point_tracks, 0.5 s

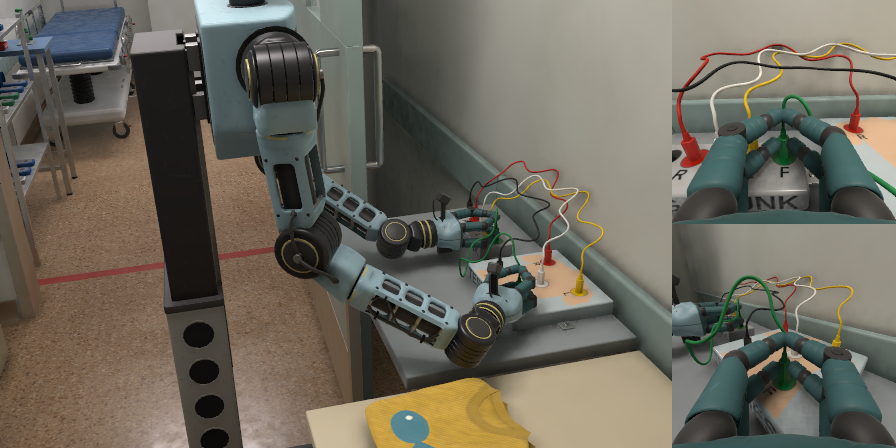R 334 102 1345, 54 -40 74, 84 14 -53, 0, tips 19 -3 130, 19 7 130, -19 11 131, -19 -11 130. L 335 1 1562, 98 -14 16, 21 44 -87, 0, tips 19 4 130, 19 -6 131, -19 -11 130, -19 11 130. Base. Camera 750, -5 -90 -42
0: (491.9, 309.8, 1.255)
1: (511.2, 277.2, 1.350)
2: (521.7, 279.2, 1.339)
3: (0.019, -0.003, 0.130)
4: (0.019, 0.007, 0.130)
5: (-0.019, 0.011, 0.131)
6: (-0.019, -0.011, 0.130)
10: (438.2, 231.3, 1.542)
11: (493.5, 225.5, 1.553)
12: (489.8, 221.4, 1.571)
13: (0.019, 0.004, 0.130)
14: (0.019, -0.006, 0.131)
15: (-0.019, -0.011, 0.130)
16: (-0.019, 0.011, 0.130)
base: (0.000, 0.000, 0.000)

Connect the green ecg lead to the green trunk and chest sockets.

0: (492.2, 314.4, 1.260)
1: (511.3, 282.2, 1.355)
2: (522.0, 284.3, 1.345)
3: (0.019, 0.023, 0.112)
4: (0.019, -0.031, 0.099)
5: (-0.019, -0.028, 0.102)
6: (-0.019, 0.026, 0.103)
10: (438.8, 234.7, 1.546)
11: (494.0, 229.4, 1.557)
12: (490.2, 225.2, 1.575)
13: (0.019, -0.023, 0.112)
14: (0.019, 0.033, 0.100)
15: (-0.019, 0.025, 0.104)
16: (-0.019, -0.026, 0.103)
